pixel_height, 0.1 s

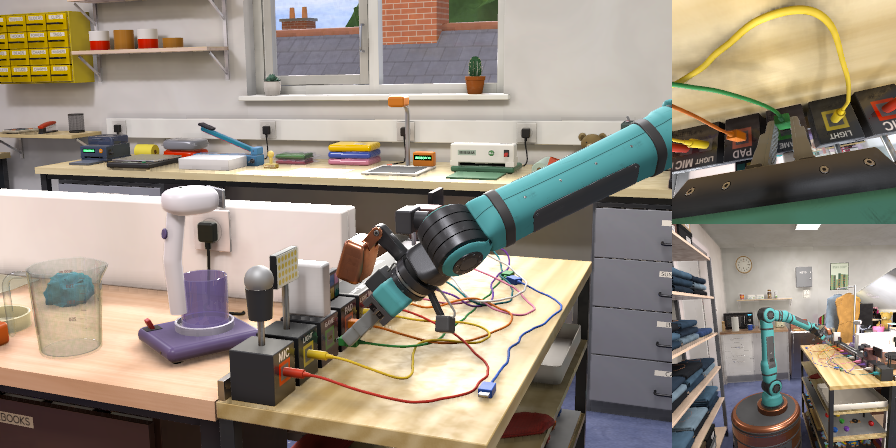R 18 420 1255, -65 71 28, -40 0 -92, 19. Base. Camera 471, 0 19 98, 100 3 0

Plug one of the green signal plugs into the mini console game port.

R348331053500500500481 B500500500
